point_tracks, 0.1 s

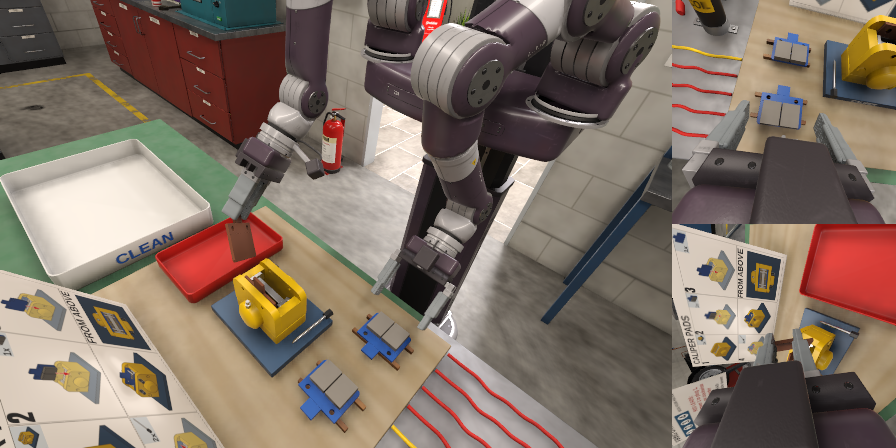R -170 -24 584, -53 84 12, 18 -3 98, 26. L 118 149 621, -56 83 2, -72 -49 49, 94. Base. Camera 602, 7 -75 -66
0: (271.5, 149.0, 0.570)
1: (230.0, 209.0, 0.562)
2: (242.2, 209.4, 0.607)
10: (436.0, 250.0, 0.619)
11: (375.2, 286.0, 0.649)
12: (425.6, 324.1, 0.593)
base: (0.000, 0.000, 0.000)

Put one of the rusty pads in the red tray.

0: (255.1, 149.0, 0.594)
1: (214.2, 204.3, 0.597)
2: (230.0, 208.9, 0.626)
10: (436.0, 250.1, 0.619)
11: (375.1, 286.1, 0.649)
12: (425.6, 324.2, 0.593)
